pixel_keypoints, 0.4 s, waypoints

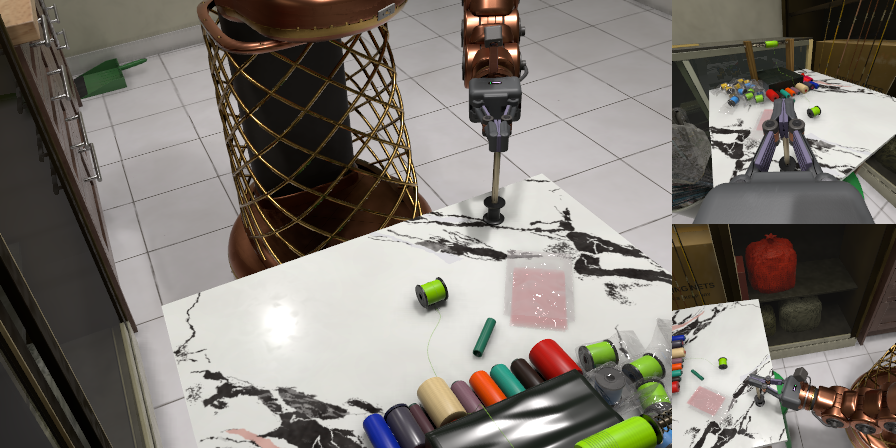R 213 -112 892, -14 61 -78, -98 1 17, 0. Camera 1281, -11 -78 -61

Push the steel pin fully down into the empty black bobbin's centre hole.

R654309502666375505650375505
